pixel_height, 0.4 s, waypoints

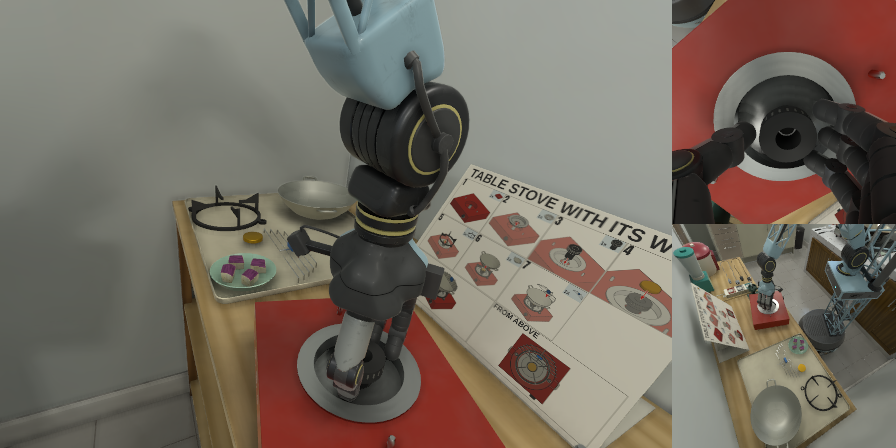R 69 316 321, 3 100 7, 40 -7 91, 64, tips 0 -41 176, 30 36 177, 0 46 179, -30 34 177. Base. Camera 415, 5 41 91, 99 -12 0

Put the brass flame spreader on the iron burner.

R362352104500500500501t500498500i500506501m500498500r500507501 B500500500
